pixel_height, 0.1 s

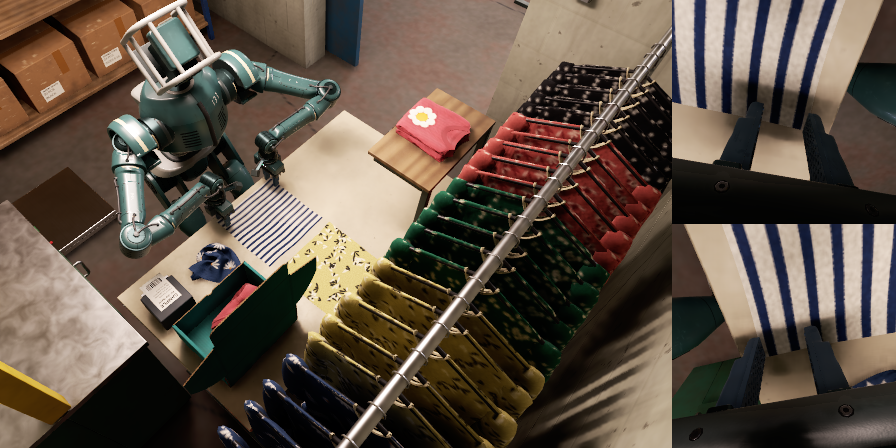R -359 1480 958, 2 100 -1, 75 -2 -67, 36. L -201 1479 1138, 0 100 0, -75 0 66, 36. Base. Camera 1501, 2 84 54, 100 -3 0

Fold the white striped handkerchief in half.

R223219018 L271179019 B500500500
